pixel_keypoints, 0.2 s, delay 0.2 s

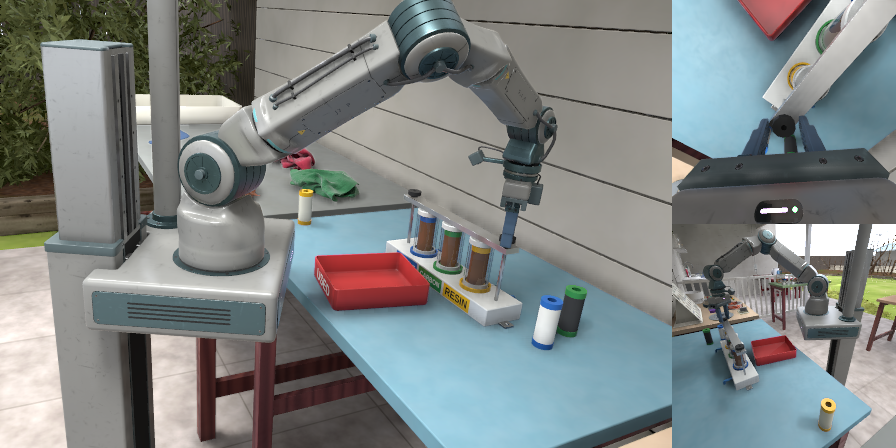R 337 25 1124, -9 94 34, 36 -29 89, 42. Base. Camera 557, 7 -94 -34

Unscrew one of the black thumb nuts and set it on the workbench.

R680430500655518517683517483 B500500500
